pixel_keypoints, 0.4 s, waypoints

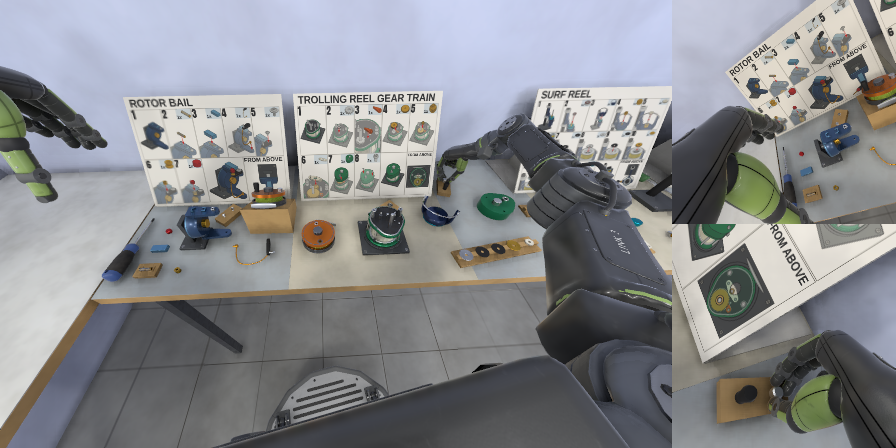R 369 -154 751, 0 65 76, -67 -57 49, 7, tips 15 35 124, 24 59 125, 6 56 125, -10 40 66, -21 39 60. L -341 -79 289, 0 66 75, 22 73 -64, 96, tips 15 12 123, 21 -106 124, 4 -106 125, -13 -107 122, -28 -104 102. Base. Camera 495, 0 -66 -76

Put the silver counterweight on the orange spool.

R623379495611430499606426493t501505498i499497500m500498500r500500496l501500497 L128233498210450499258374499 B500500500
